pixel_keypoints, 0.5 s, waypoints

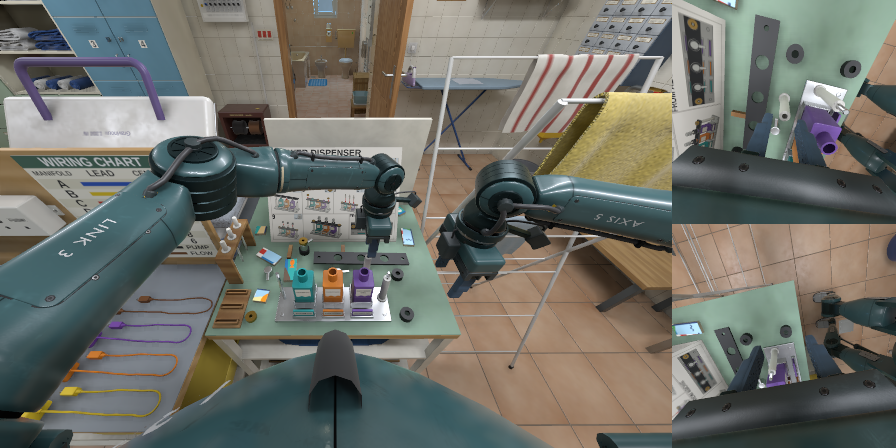R 222 104 443, 0 72 69, 2 69 -72, 58. L 88 57 567, -1 73 69, 0 69 -73, 32. Base. Head 0 44. Camera 566, 0 -72 -69

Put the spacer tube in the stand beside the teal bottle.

R636514500603553500618604500 L536509580532567571529544567 B500500500
